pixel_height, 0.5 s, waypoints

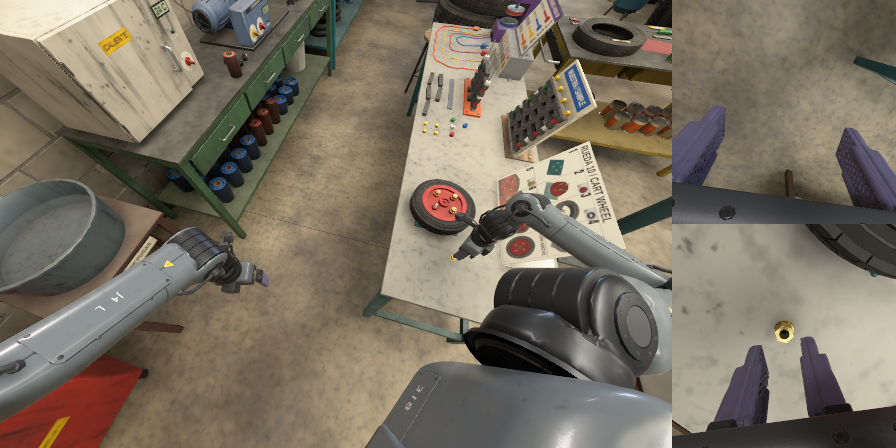R 446 751 287, 0 100 0, 71 0 70, 30. L -257 657 160, 3 100 3, 100 -3 2, 94. Base. Camera 817, 0 88 47, 100 0 0

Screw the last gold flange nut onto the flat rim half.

R457254040500587500500 L247281160 B500500500
